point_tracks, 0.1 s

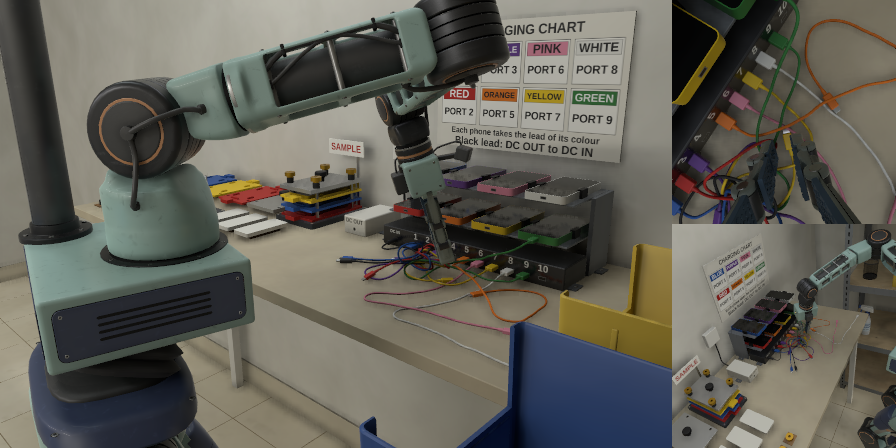R 197 47 1065, 32 91 28, 3 29 -96, 18. Base. Camera 417, -3 -96 -28
0: (424.6, 188.2, 1.031)
1: (440.3, 245.1, 1.083)
2: (444.5, 252.0, 1.047)
base: (0.000, 0.000, 0.000)

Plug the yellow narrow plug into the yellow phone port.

0: (424.4, 191.0, 1.031)
1: (440.7, 247.9, 1.082)
2: (444.6, 254.8, 1.046)
